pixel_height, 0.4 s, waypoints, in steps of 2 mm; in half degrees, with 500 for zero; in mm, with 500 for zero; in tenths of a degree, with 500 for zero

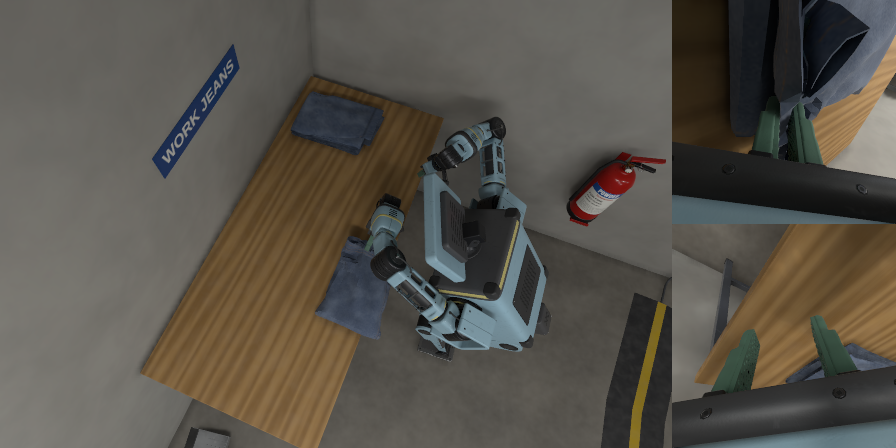R 383 1589 1003, -22 94 27, -89 -8 -45, 50. L 139 1702 709, -38 71 -59, -32 -70 -64, 10. Base. Camera 2562, 0 90 43, 100 0 0

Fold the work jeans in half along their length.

R425171486 L367246431501500499517 B500500500
